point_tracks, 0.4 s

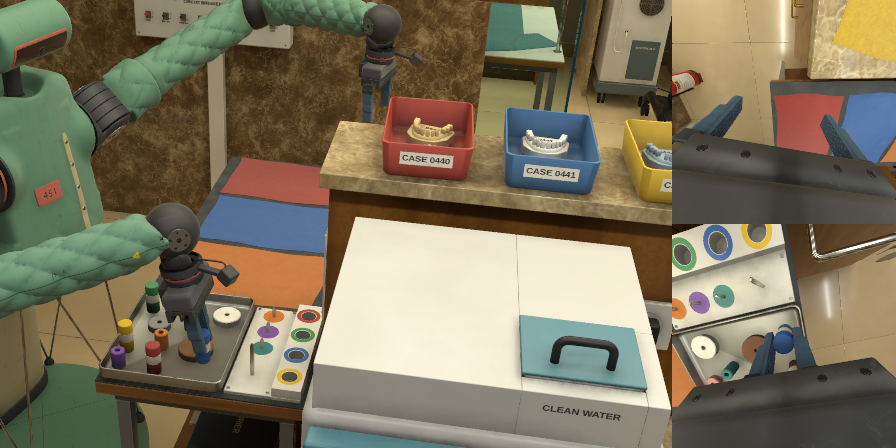R -223 193 1504, 16 88 45, -16 48 -86, 24. L 97 -275 2163, -4 87 49, -39 44 -81, 110. Base. Camera 998, 4 -87 -49
0: (184.1, 277.7, 1.449)
1: (205.0, 331.2, 1.523)
2: (197.4, 346.8, 1.484)
10: (378.7, 59.9, 2.105)
11: (365.7, 117.3, 2.111)
12: (384.7, 99.1, 2.216)
base: (0.000, 0.000, 0.000)

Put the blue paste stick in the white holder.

0: (207.5, 250.0, 1.443)
1: (227.1, 305.5, 1.516)
2: (220.5, 319.6, 1.480)
10: (378.7, 59.9, 2.105)
11: (365.6, 117.3, 2.111)
12: (384.7, 99.1, 2.216)
